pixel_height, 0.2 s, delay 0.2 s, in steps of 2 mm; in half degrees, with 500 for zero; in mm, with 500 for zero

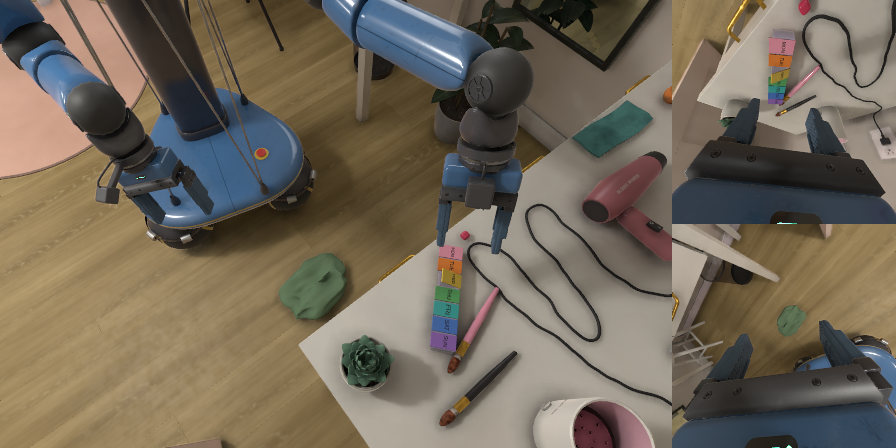R -298 664 345, 27 92 -28, -96 27 -4, 94. L 183 552 236, 1 86 -52, 96 -14 -22, 66. Camera 1395, -2 90 43, 100 2 0

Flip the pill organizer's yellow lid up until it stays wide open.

R183211362 L467240418500500500500
